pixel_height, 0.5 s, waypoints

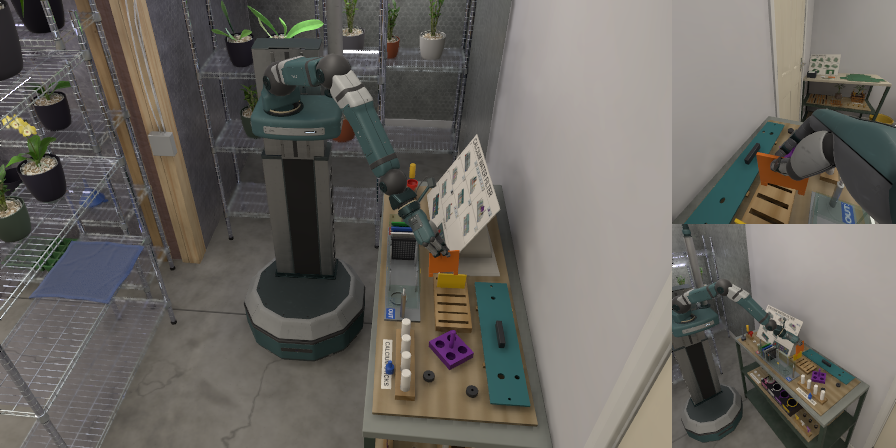R 269 1011 1110, 67 74 -9, -10 -2 -99, 0, tips 15 40 125, 16 56 126, 6 44 69. Base. Camera 1236, -2 63 77, 100 3 0

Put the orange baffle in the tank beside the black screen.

R416227216500502494500t502504499i501495499m500500500 B500500500
